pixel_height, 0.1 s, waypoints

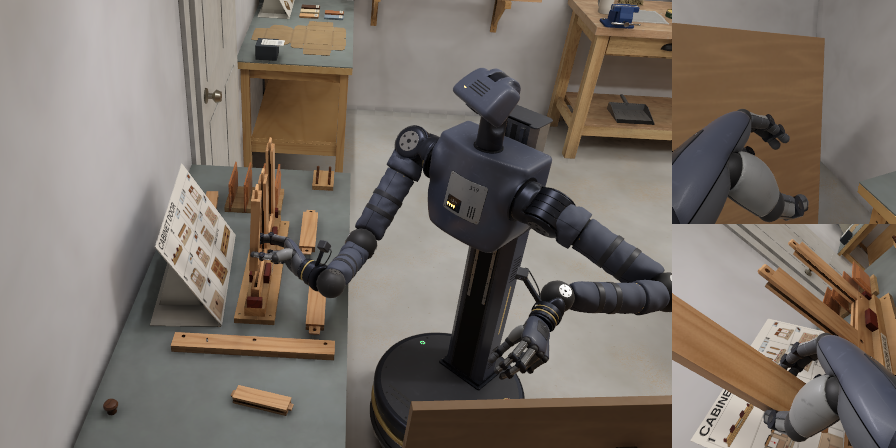R -156 1047 1406, -100 -5 -1, -1 -1 100, 42, tips 15 17 125, 23 74 125, 6 75 125, -10 43 56, -22 42 51. L 391 1027 1000, -71 63 -30, 2 45 89, 65, tips 15 -7 124, 23 -86 125, 6 -86 125, -10 -40 66, -21 -39 59. Base. Camera 1268, 3 56 82, 100 -5 0

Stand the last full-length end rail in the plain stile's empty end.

R257251204498502496486t504545483i497476493m500478493r500499500l500500500 L497363241500500500501t500500500i500499500m500499500l500500500
